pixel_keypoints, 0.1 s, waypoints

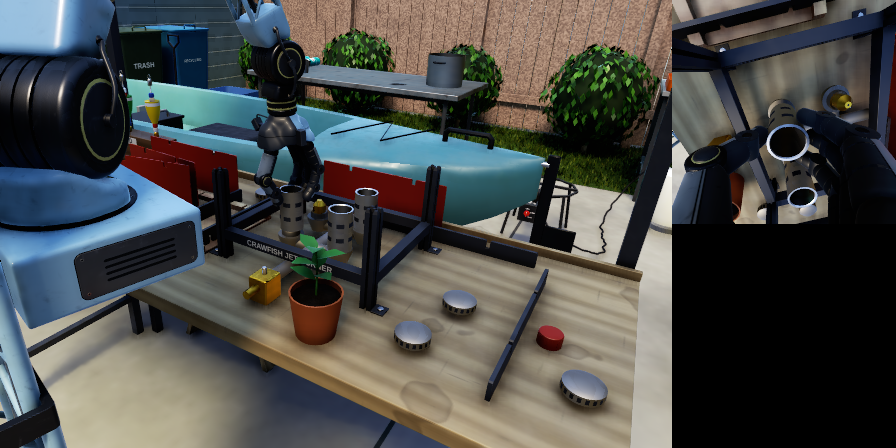R -103 -71 1058, 3 88 47, 74 -34 59, 48, tips 0 -32 175, 30 24 176, 0 38 179, -30 25 176. Base. Camera 544, 3 -91 -42

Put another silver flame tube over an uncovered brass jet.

R448379504443463508463451500t500501500i500501500m500498500r500499500 B500500500
